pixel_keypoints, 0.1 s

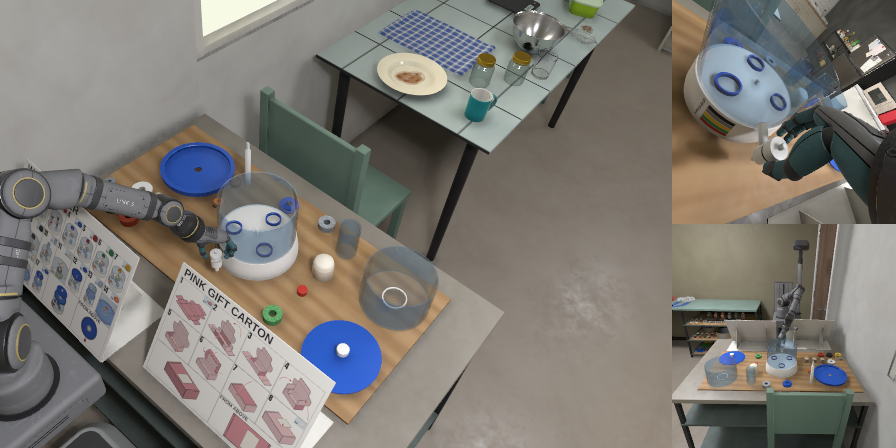R -298 75 1486, -12 65 75, 97 -8 23, 39, tips 12 14 105, 20 65 106, 5 64 105. Base. Camera 1317, 11 -65 -75

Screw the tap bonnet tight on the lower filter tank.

R379495500368545500392540501t500500500i500500500m500500500
